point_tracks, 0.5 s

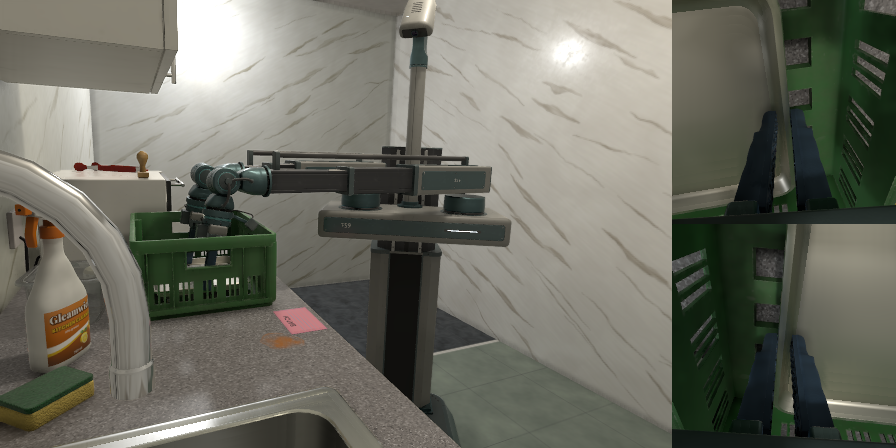R -415 96 1196, -23 97 13, 41 22 -89, 12. L -296 138 971, -16 99 -1, 42 6 -91, 12. Camera 359, 3 -98 -17
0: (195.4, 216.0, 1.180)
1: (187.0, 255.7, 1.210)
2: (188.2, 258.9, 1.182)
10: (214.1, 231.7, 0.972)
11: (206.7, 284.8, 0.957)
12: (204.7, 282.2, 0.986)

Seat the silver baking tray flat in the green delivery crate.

0: (196.0, 220.8, 1.179)
1: (187.4, 260.7, 1.205)
2: (188.1, 262.9, 1.188)
10: (214.7, 236.8, 0.976)
11: (206.7, 289.3, 0.965)
12: (205.5, 287.7, 0.983)
